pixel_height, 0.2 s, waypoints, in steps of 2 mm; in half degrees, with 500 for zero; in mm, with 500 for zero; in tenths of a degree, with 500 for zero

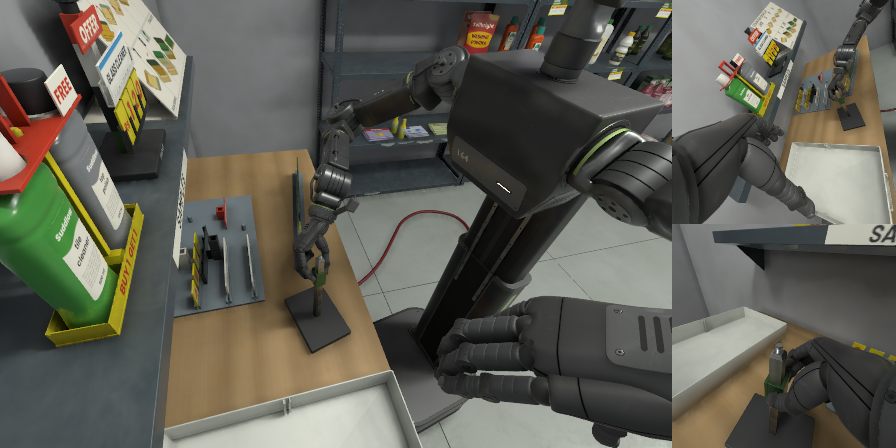R 1 573 432, 30 81 -50, -85 0 -52, 20, tips 13 22 105, 20 54 105, 5 54 105, -9 36 47, -18 35 43. L 147 225 81, 0 100 -1, 85 0 -53, 81, tips 13 10 103, 18 -89 104, 3 -90 105, -11 -90 102, -24 -88 86. Base. Camera 1609, 5 70 72, 100 -7 0

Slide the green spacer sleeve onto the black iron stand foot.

R315288489500500500485t501513497i499495498m500494497r500499500l500500500 L524386692500500500500 B500500500
